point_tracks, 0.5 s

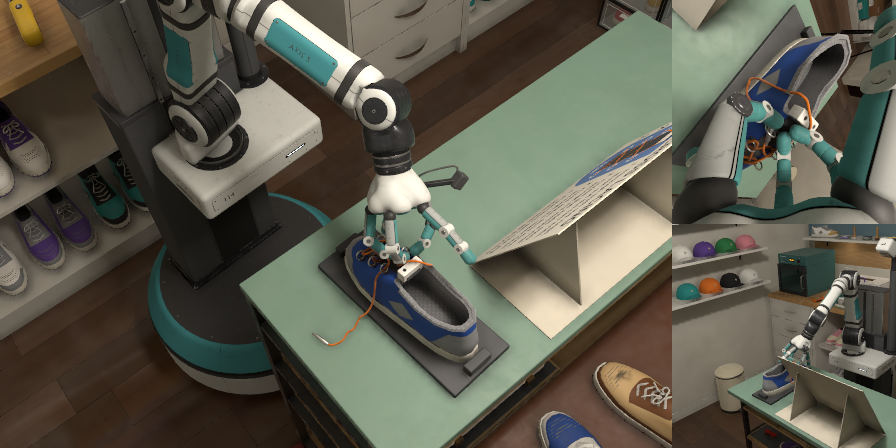R 116 55 1173, 18 93 32, -85 31 -43, 13, tips 0 -15 133, 113 -37 129, 9 11 133, -9 12 133, -113 -37 129. Base. Camera 1114, -8 -58 -81
0: (395.6, 186.5, 1.135)
1: (414.9, 253.5, 1.180)
2: (398.5, 260.1, 1.166)
3: (0.000, -0.015, 0.133)
4: (0.113, -0.037, 0.129)
5: (0.009, 0.011, 0.133)
6: (-0.009, 0.012, 0.133)
7: (-0.113, -0.037, 0.129)
base: (0.000, 0.000, 0.000)

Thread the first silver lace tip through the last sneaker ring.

0: (389.5, 180.1, 1.132)
1: (410.1, 246.4, 1.179)
2: (394.0, 253.8, 1.163)
6: (-0.009, 0.011, 0.133)
